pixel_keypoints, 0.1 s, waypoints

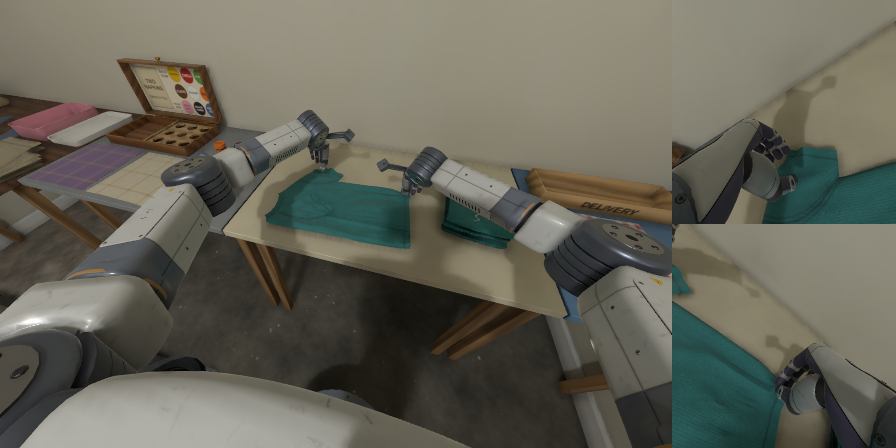R 227 -104 740, 3 58 81, 23 -80 56, 0, tips 15 44 122, 20 56 125, 4 58 125, -12 52 122, -28 53 109. L -44 -216 819, 0 62 78, -5 78 -62, 30, tips 15 -25 124, 21 -69 126, 4 -69 125, -12 -70 122, -28 -72 109. Base. Camera 512, 0 -67 -75

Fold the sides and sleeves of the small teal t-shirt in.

R576408502567455501567448501t504526486i500483493m501491496r500500500l500500500 L486366501486419497488404505t500504500i500496500m500496500r500496500l500497500
